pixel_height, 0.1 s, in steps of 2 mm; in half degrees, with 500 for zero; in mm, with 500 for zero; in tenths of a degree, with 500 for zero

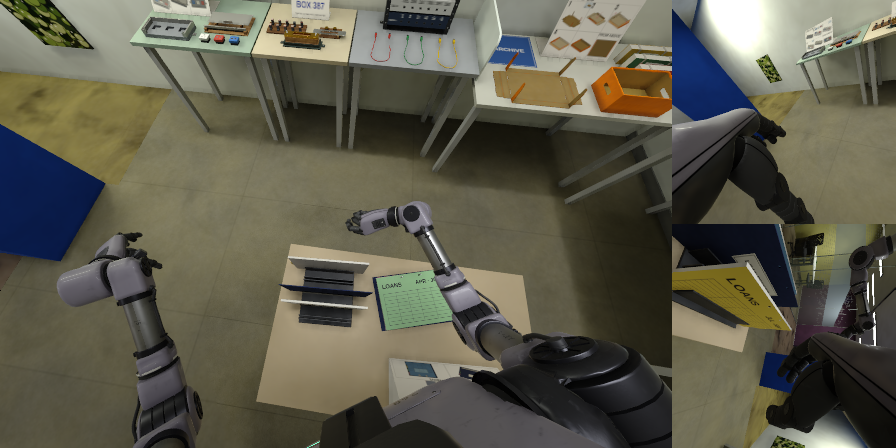R 74 766 319, -51 62 59, -76 0 -65, 40, tips 15 19 125, 23 74 126, 5 74 125, -11 40 66, -27 38 60. L -557 653 169, 0 99 15, 70 11 -70, 96, tips 15 12 123, 26 -105 124, 5 -106 125, -16 -106 122, -40 -102 103. Base. Camera 1820, 0 93 36, 100 0 0

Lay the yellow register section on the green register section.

R356218527500500500501t500500500i500501500m500500500r500500500l500500500 L146250583500500500500t500500500i500500500m500500500 B487476537
